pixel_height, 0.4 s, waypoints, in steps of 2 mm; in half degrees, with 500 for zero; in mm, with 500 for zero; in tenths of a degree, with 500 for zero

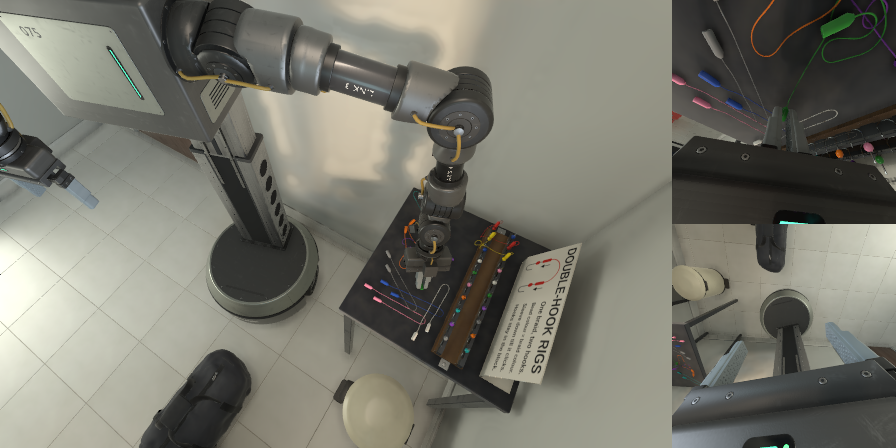R -532 501 354, 0 100 0, -97 0 25, 110. L 215 877 305, 1 94 -35, 100 0 2, 8. Base. Camera 1689, -2 87 49, 100 3 0

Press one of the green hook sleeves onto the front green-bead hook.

R062194594 L426271432500533500497
